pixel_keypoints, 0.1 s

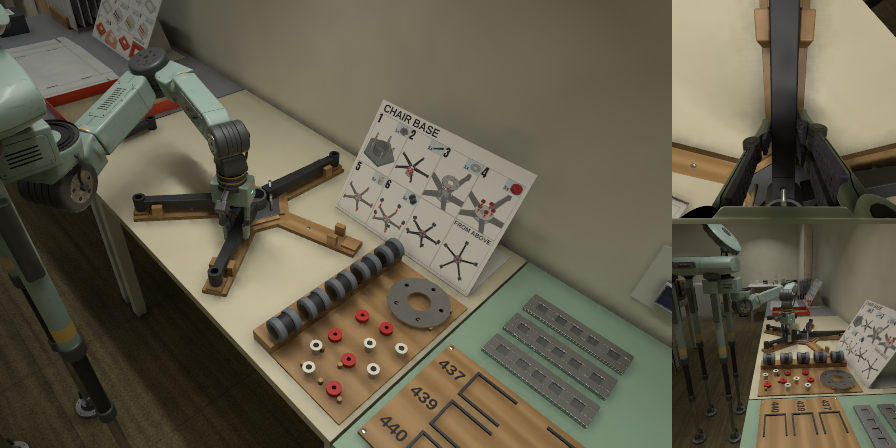R -230 14 1154, -5 75 66, -98 -16 10, 28. Base. Camera 828, 6 -75 -66

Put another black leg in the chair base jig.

R397447500413511500390504500 B500500500
